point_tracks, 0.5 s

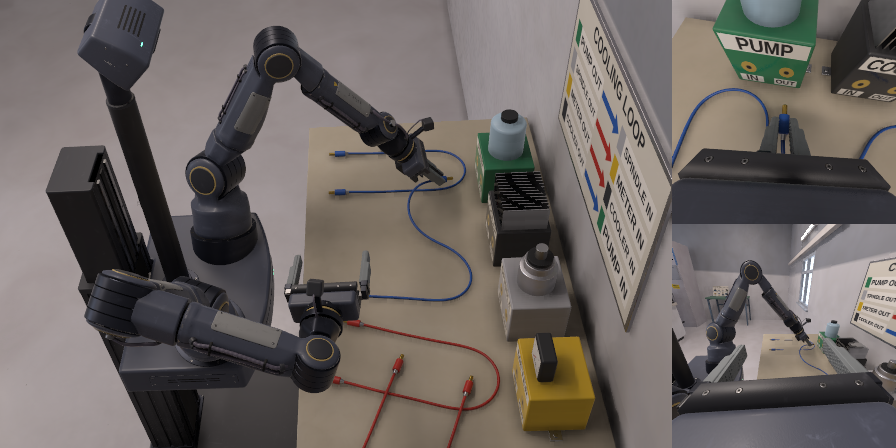R -8 65 1355, 11 -67 73, 98 -7 -21, 110. L 252 -115 1916, 70 46 55, 7 72 -69, 14. Base. Camera 1386, -6 -69 -72
0: (322.4, 312.3, 1.267)
1: (294.5, 262.5, 1.369)
2: (367.4, 258.1, 1.342)
10: (406.0, 151.3, 1.850)
11: (438.7, 181.0, 1.904)
12: (436.4, 171.6, 1.928)
base: (0.000, 0.000, 0.000)

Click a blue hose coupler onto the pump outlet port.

0: (322.4, 312.5, 1.267)
1: (294.5, 262.7, 1.369)
2: (367.4, 258.1, 1.342)
10: (429.4, 150.3, 1.866)
11: (459.9, 180.2, 1.922)
12: (459.0, 174.6, 1.936)
